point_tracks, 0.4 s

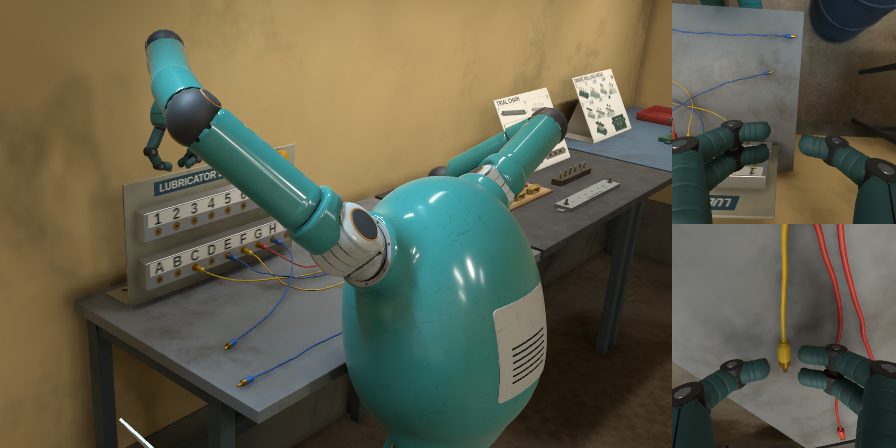R 312 96 2125, 18 90 41, -32 -34 88, 24, tips 0 -21 129, 12 20 131, -12 20 131. L -314 -108 1554, 5 96 27, -66 23 -72, 24, tips 0 22 129, 12 -20 130, -12 -20 130. Base. Camera 861, 5 -93 -36
0: (445.2, 218.7, 2.076)
1: (454.1, 261.6, 2.105)
2: (446.9, 255.5, 2.144)
3: (0.000, -0.021, 0.129)
4: (0.012, 0.020, 0.131)
5: (-0.012, 0.020, 0.131)
10: (170.1, 107.9, 1.522)
11: (167.2, 170.6, 1.539)
12: (185.2, 166.6, 1.570)
13: (0.000, 0.022, 0.129)
14: (0.012, -0.020, 0.130)
15: (-0.012, -0.020, 0.130)
base: (0.000, 0.000, 0.000)

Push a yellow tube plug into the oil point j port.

0: (443.9, 227.4, 2.084)
1: (452.7, 270.2, 2.113)
2: (445.6, 263.8, 2.153)
5: (-0.012, 0.019, 0.131)
10: (170.2, 107.7, 1.522)
11: (167.4, 170.5, 1.538)
12: (185.2, 166.5, 1.570)
15: (-0.012, -0.019, 0.130)
